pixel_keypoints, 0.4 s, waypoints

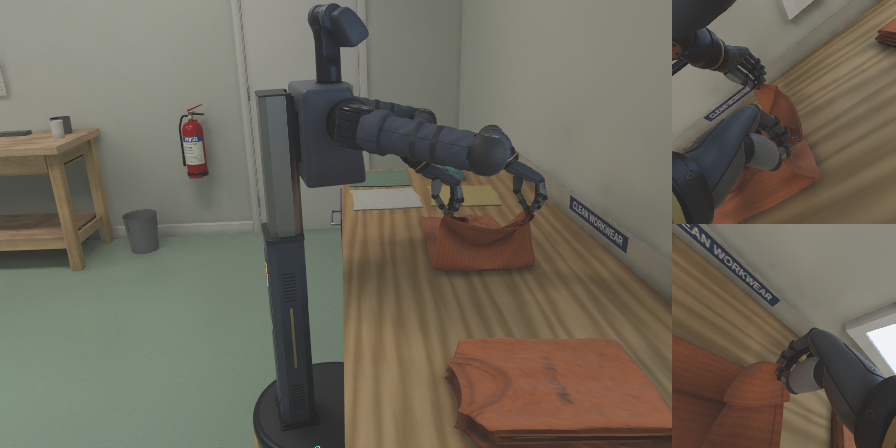R 534 -47 1532, 4 98 21, 99 -2 -12, 0, tips 17 44 121, 20 59 125, 4 59 124, -12 54 122, -28 56 109. L 310 -35 1528, 9 97 20, -99 6 14, 0, tips 16 -44 121, 21 -58 125, 5 -56 124, -12 -53 122, -28 -56 110. Base. Camera 1490, -4 -94 -34

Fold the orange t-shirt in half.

R691411490687475490692476491t500510496i500491496m500496498r500500500l500500500 L606418494605482494612481494t501490496i499509497m500502499r500500500l500500500 B500500511
